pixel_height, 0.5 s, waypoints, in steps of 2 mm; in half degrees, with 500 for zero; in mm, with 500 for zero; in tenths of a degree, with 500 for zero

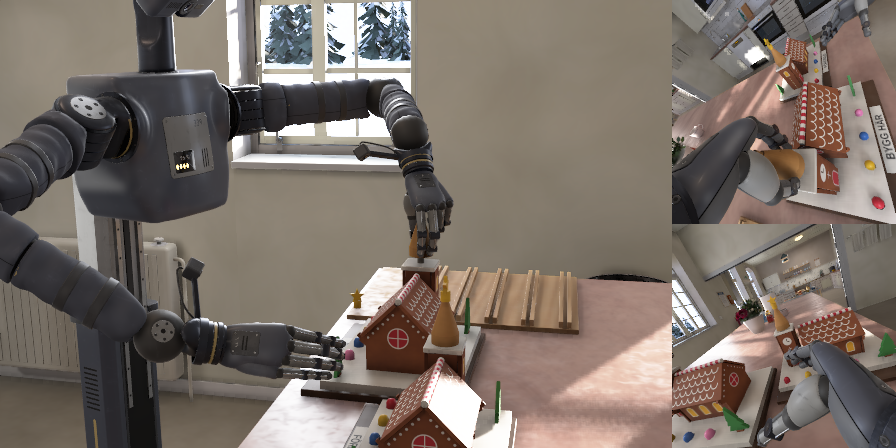R -53 456 1210, 57 44 69, 81 -20 -55, 96, tips 15 -12 123, 21 106 124, 4 106 125, -13 107 122, -28 104 102. L 150 384 1535, 1 100 0, -24 0 97, 35, tips 15 -20 124, 24 -70 125, 6 -72 125, -10 -42 56, -22 -42 51. Base. Camera 1480, 0 22 98, 100 2 0

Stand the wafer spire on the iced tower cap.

R305347512i500500500r500500500 L420250543500500500485t501485497i499509498m500507498r500500500l500500500 B500500500
